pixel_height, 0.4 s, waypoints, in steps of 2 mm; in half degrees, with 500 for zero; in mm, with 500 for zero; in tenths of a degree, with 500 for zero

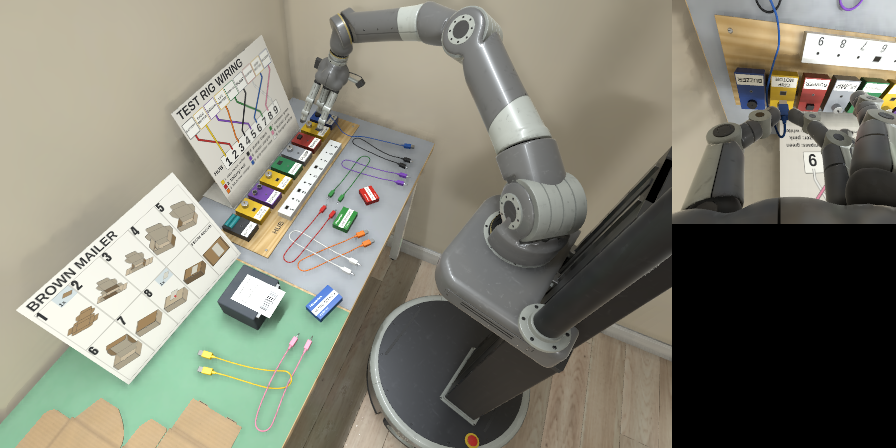R -37 841 1083, -24 97 3, -40 -7 -92, 8, tips 0 -17 175, 30 95 177, 0 15 178, -30 96 176. Base. Camera 1777, 0 82 58, 100 0 0

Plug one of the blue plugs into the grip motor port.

R316115444502502505492t500522489i500500500m500464480r500501499 B500500500
